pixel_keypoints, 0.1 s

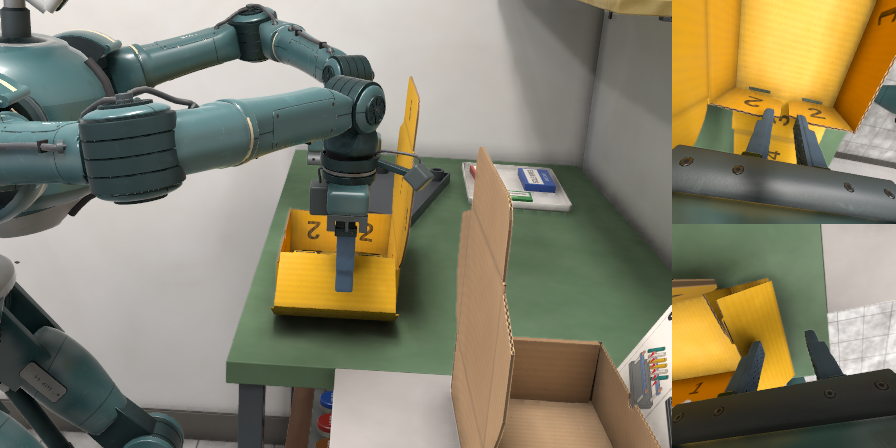R 10 59 1087, -4 94 35, -2 35 -94, 49. L 9 -25 1396, -4 95 30, -100 -5 2, 25. Base. Camera 1293, 5 -95 -32

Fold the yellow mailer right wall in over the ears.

R509422510505529525503580513 L510379504491487504521490505 B500500500
